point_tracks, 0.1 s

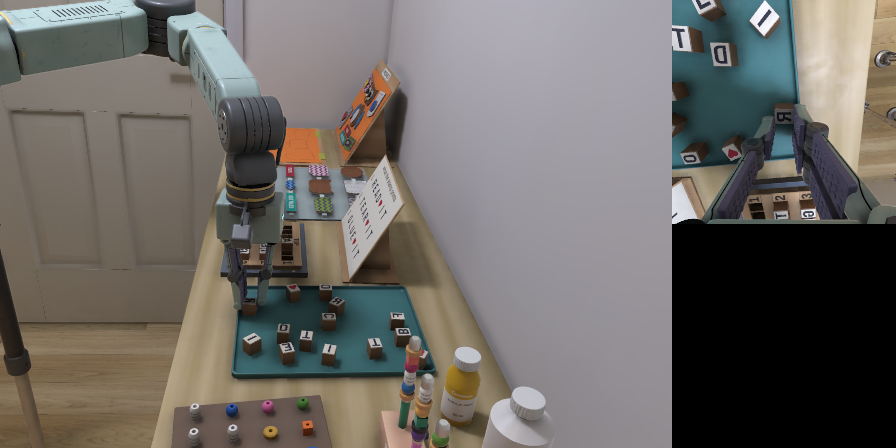R -121 96 827, -6 89 44, -100 -6 0, 18. Base. Camera 493, 6 -89 -44
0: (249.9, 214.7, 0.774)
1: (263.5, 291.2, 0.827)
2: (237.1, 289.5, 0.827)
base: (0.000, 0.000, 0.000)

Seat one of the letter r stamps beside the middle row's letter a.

0: (249.7, 204.9, 0.768)
1: (260.8, 282.4, 0.821)
2: (239.7, 281.1, 0.821)
